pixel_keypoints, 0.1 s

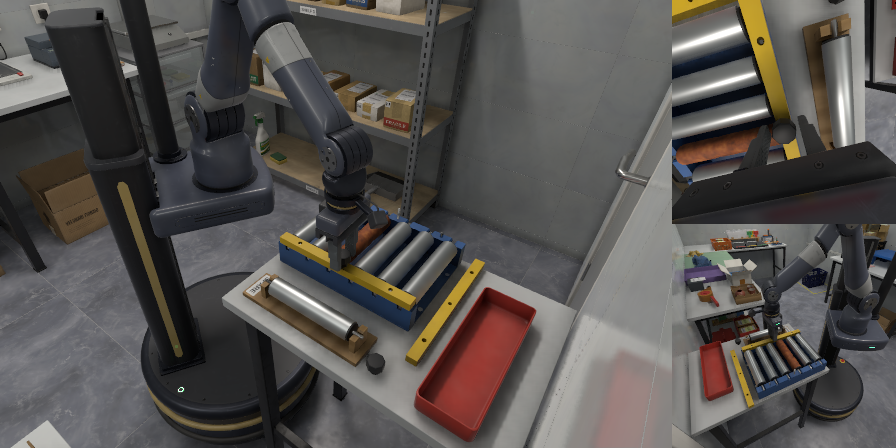R 14 62 831, -1 80 61, -56 50 -66, 41. Base. Camera 1430, 1 -79 -61

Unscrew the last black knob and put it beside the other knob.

R507470500520540490492554510 B500500500
